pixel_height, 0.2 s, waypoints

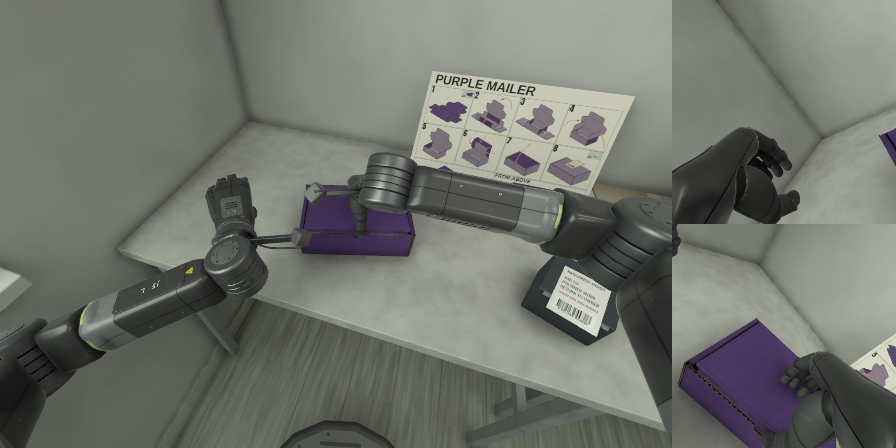R 45 448 421, 0 100 7, -10 -6 99, 61, tips 16 9 124, 21 84 125, 4 86 125, -13 79 122, -27 81 109. L -191 418 438, -21 71 67, 21 70 -68, 25, tips 15 -27 124, 21 -67 125, 4 -67 125, -13 -67 122, -28 -69 110. Base. Head 3 44. Camera 543, 0 75 67, 100 0 0

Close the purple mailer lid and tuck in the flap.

R357220088491500500497t499501500m500498500r500503500l500501500 L244200125500500500501t500501500i500499500m500500500r500500500l500500500 B500500500
